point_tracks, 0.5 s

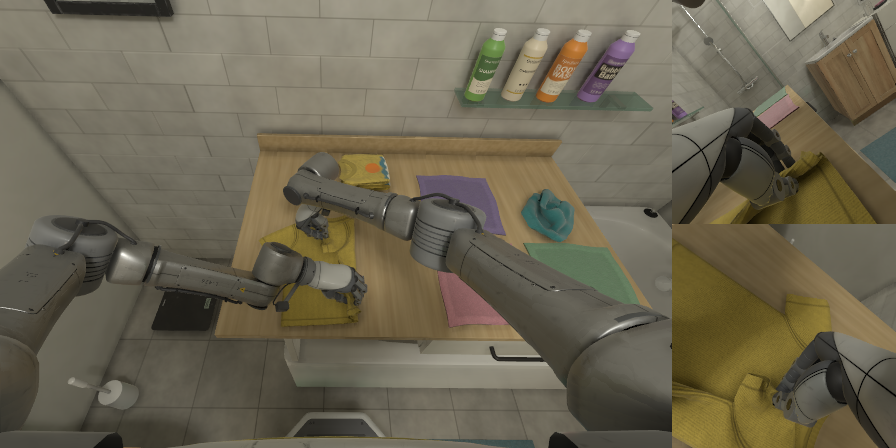R -35 32 885, 49 54 69, -87 30 38, 0, tips 18 48 132, 18 62 136, 6 58 135, -11 54 131. L 37 192 767, 33 58 75, -94 20 27, 11, tips 16 -37 134, 25 -64 135, 7 -64 135, -11 -64 131. Base. Head 0 52. Camera 1610, 2 -61 -79
0: (300.2, 210.8, 0.803)
1: (326.1, 232.9, 0.882)
2: (320.2, 234.8, 0.889)
3: (0.018, 0.048, 0.132)
4: (0.018, 0.062, 0.136)
5: (0.006, 0.058, 0.135)
6: (-0.011, 0.054, 0.131)
10: (333.8, 277.4, 0.678)
11: (343.9, 298.9, 0.771)
12: (355.3, 297.3, 0.763)
13: (0.016, -0.037, 0.134)
14: (0.025, -0.064, 0.135)
15: (0.007, -0.064, 0.135)
16: (-0.011, -0.064, 0.131)
base: (0.000, 0.000, 0.000)
head: (-0.001, 0.908)

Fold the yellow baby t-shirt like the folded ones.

0: (300.0, 210.8, 0.803)
1: (325.9, 232.9, 0.882)
2: (320.1, 234.8, 0.889)
3: (0.021, 0.075, 0.117)
4: (0.022, 0.039, 0.126)
5: (0.006, 0.050, 0.130)
10: (336.1, 276.9, 0.674)
11: (338.5, 299.1, 0.770)
12: (353.7, 297.8, 0.763)
13: (0.016, -0.033, 0.134)
14: (0.025, -0.068, 0.135)
15: (0.007, -0.068, 0.135)
16: (-0.011, -0.069, 0.131)
